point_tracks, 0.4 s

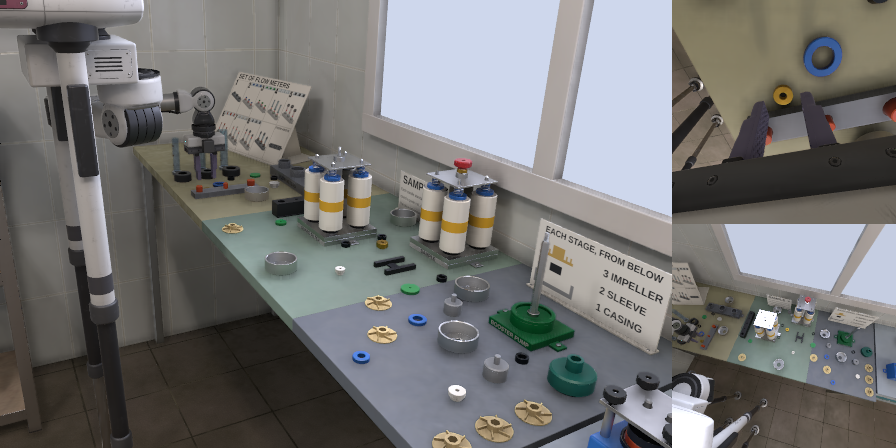R -388 -147 1815, -3 93 37, 88 -15 46, 35. Base. Camera 588, 4 -93 -36
0: (203.1, 134.1, 1.771)
1: (196.2, 174.7, 1.802)
2: (214.0, 172.6, 1.827)
base: (0.000, 0.000, 0.000)

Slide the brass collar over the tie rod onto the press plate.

0: (203.2, 146.3, 1.780)
1: (196.3, 186.5, 1.811)
2: (214.0, 184.2, 1.836)
